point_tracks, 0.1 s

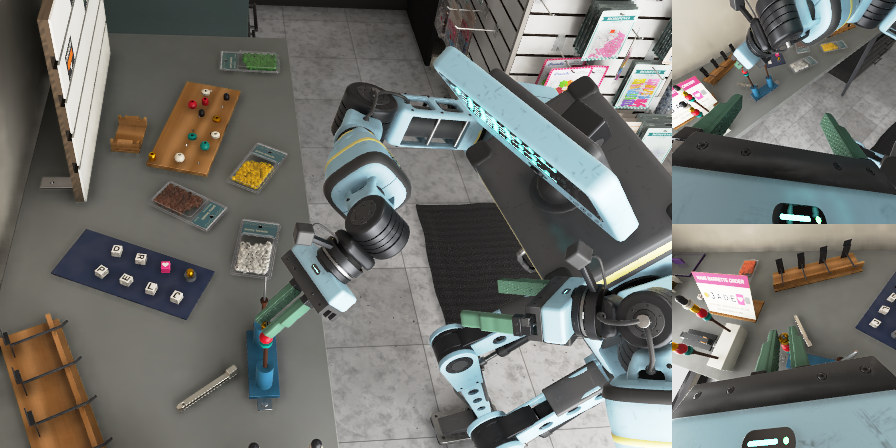R -97 142 1039, -74 66 11, -51 -66 55, 14. L 209 106 985, -81 -3 59, 57 -29 77, 110. Base. Camera 1832, 11 -68 -72
0: (329.8, 267.4, 1.026)
1: (273.0, 330.9, 1.029)
2: (262.1, 313.3, 1.048)
10: (577.2, 309.2, 0.914)
11: (507.3, 283.8, 1.035)
12: (467.9, 319.3, 0.935)
base: (0.000, 0.000, 0.000)

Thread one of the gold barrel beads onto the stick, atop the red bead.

0: (329.1, 271.3, 1.032)
1: (271.9, 333.1, 1.037)
2: (262.7, 318.1, 1.053)
10: (577.2, 309.2, 0.914)
11: (507.2, 283.8, 1.035)
12: (467.9, 319.2, 0.935)
